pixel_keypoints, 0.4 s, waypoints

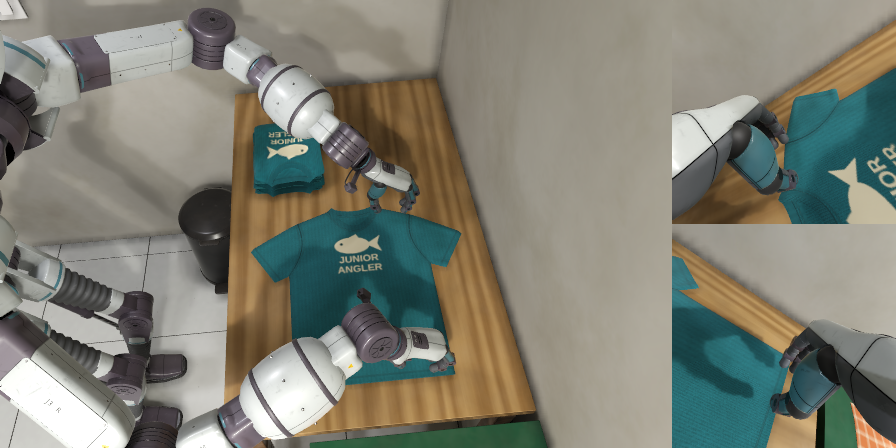R 179 301 1164, 2 58 81, 100 -7 3, 48, tips 22 23 153, 30 92 154, 6 93 154. L 146 -47 1405, 3 58 81, -100 9 -3, 49, tips 22 -23 153, 30 -92 154, 6 -93 154. Base. Camera 1181, -3 -58 -81

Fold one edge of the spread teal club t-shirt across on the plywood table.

R584678525563711524596707522t500499500i500500500m500500500 L554441520539485519567481518t500500500i500500500m500500500 B500500500
